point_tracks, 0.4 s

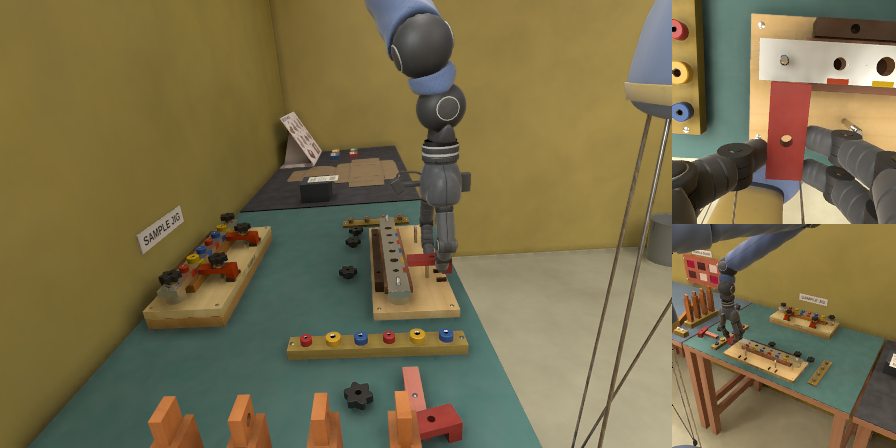R 191 58 691, 9 93 36, 7 -36 93, 23, tips 0 -23 176, 15 24 178, -15 23 178. Camera 426, -9 -93 -36
0: (439.0, 192.2, 0.648)
1: (440.8, 259.9, 0.671)
2: (436.3, 249.5, 0.711)
3: (0.000, -0.023, 0.176)
4: (0.015, 0.024, 0.178)
5: (-0.015, 0.023, 0.178)

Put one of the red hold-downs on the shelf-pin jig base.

0: (433.4, 181.1, 0.712)
1: (435.0, 241.5, 0.742)
2: (432.2, 235.7, 0.769)
3: (0.000, 0.006, 0.162)
4: (0.015, 0.000, 0.169)
5: (-0.015, -0.002, 0.168)
